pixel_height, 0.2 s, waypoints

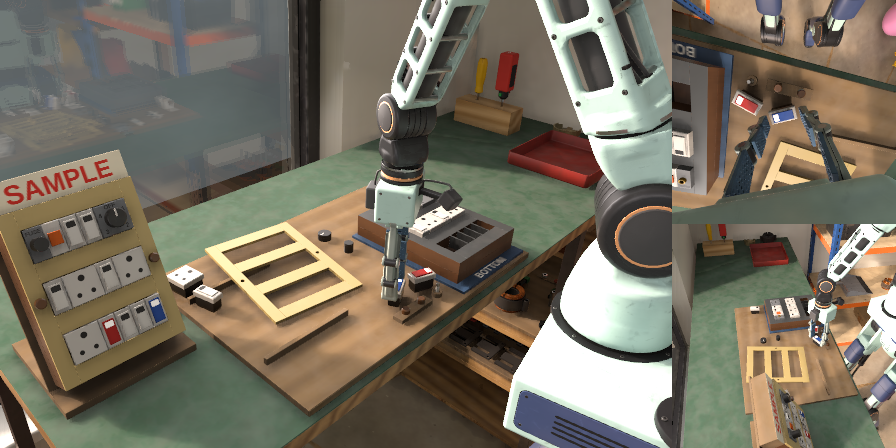R 106 553 814, 0 100 0, -28 0 -96, 54. Base. Camera 611, 1 49 87, 100 -2 0

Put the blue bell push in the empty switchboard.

R393276058500500500482 B500500500
